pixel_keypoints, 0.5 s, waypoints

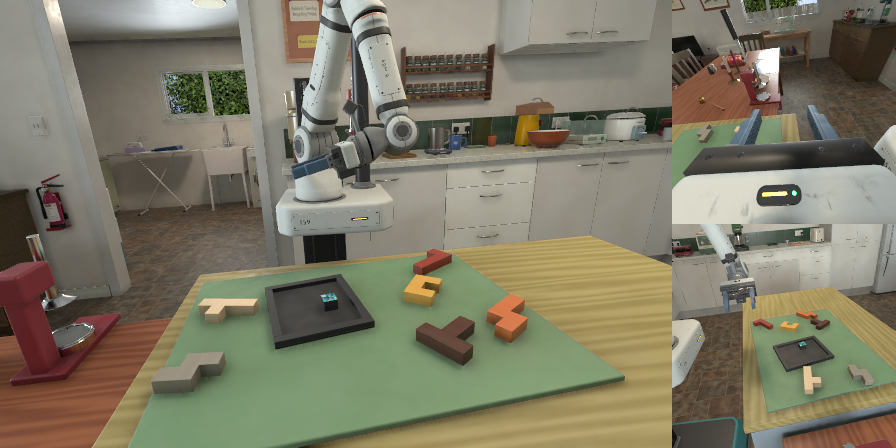R -79 -111 687, -94 33 -3, -12 -26 96, 66. Camera 312, -5 -96 -29

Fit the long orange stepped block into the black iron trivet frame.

R600386532574438506549429493
